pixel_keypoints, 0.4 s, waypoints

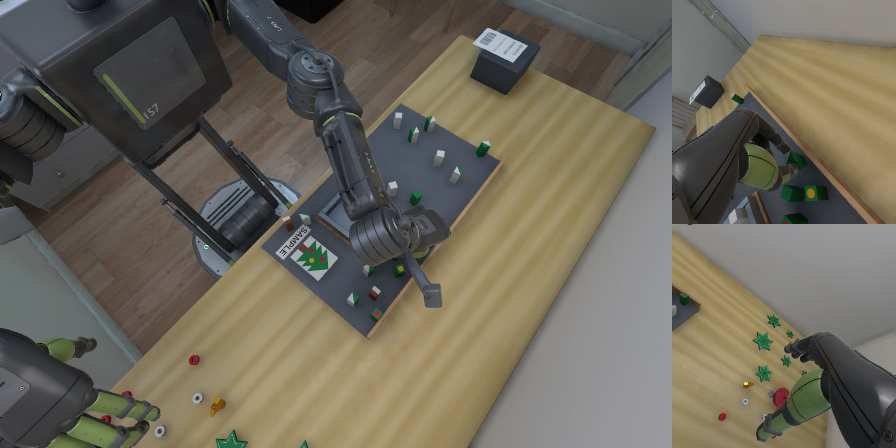R -251 178 369, 4 39 92, 76 58 -28, 96, tips 15 -12 123, 21 106 124, 4 106 125, -13 107 122, -28 104 102. L 163 51 629, 4 38 92, -85 50 -17, 4, tips 15 -33 125, 16 -60 126, 6 -44 69, -9 -41 62, -21 -40 56. Base. Camera 672, -4 -40 -92

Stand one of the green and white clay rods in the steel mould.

R181741499252678499310787499 L589473447570516459579513454t501495498i501505499m500500500r500500500l500499499
